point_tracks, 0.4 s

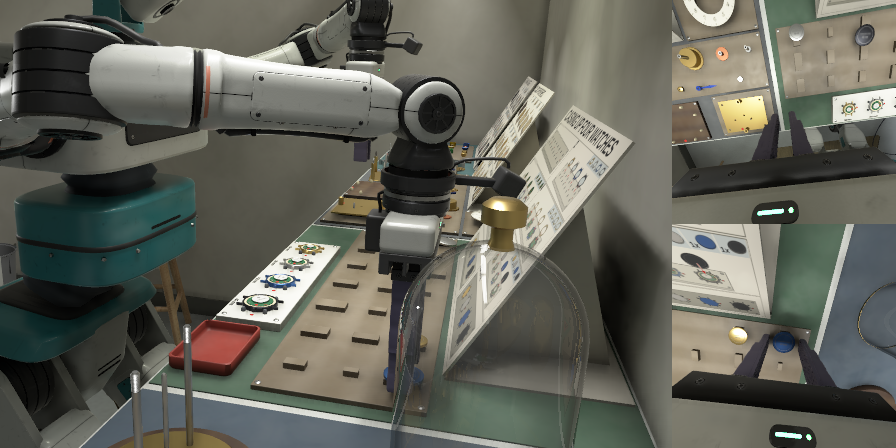R 70 144 651, -4 96 27, -23 25 -94, 54. L 48 -130 1176, -3 96 27, -23 25 -94, 19. Base. Camera 332, 4 -96 -27
0: (411.3, 252.4, 0.619)
1: (407.6, 348.1, 0.686)
2: (398.4, 381.7, 0.617)
10: (364.1, 86.5, 1.144)
11: (359.1, 154.4, 1.158)
12: (363.1, 151.2, 1.194)
base: (0.000, 0.000, 0.000)

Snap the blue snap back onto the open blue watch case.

0: (411.7, 248.9, 0.619)
1: (406.5, 350.0, 0.674)
2: (400.3, 372.4, 0.627)
